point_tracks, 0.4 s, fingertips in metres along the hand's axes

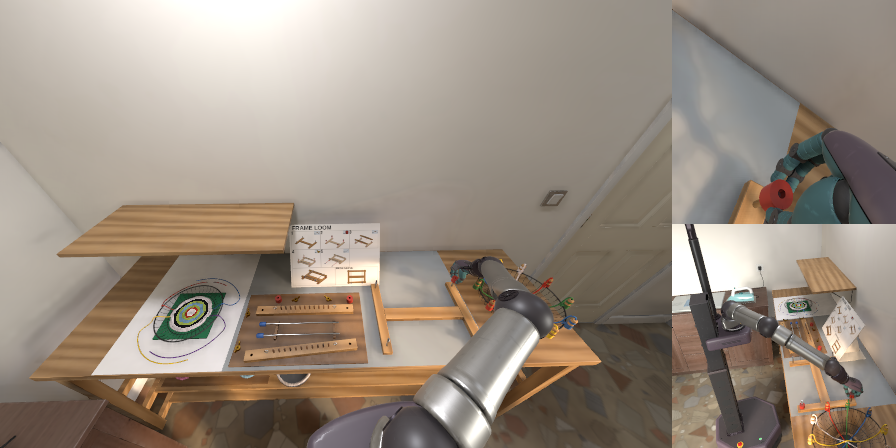R 545 248 1018, 0 79 61, 6 -61 79, 18, tips 14 30 124, 24 64 125, 7 63 125, -10 43 56, -22 41 51. Base. Camera 890, 0 -80 -60
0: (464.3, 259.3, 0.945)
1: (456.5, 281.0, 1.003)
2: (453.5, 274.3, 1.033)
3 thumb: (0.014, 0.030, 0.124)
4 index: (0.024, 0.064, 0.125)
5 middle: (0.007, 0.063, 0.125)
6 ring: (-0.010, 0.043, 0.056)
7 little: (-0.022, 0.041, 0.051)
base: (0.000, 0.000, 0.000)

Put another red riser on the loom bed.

0: (463.6, 260.0, 0.948)
1: (455.3, 280.2, 1.012)
2: (453.5, 276.2, 1.030)
3 thumb: (0.018, 0.050, 0.118)
4 index: (0.022, 0.051, 0.121)
5 middle: (0.006, 0.056, 0.122)
6 ring: (-0.011, 0.042, 0.056)
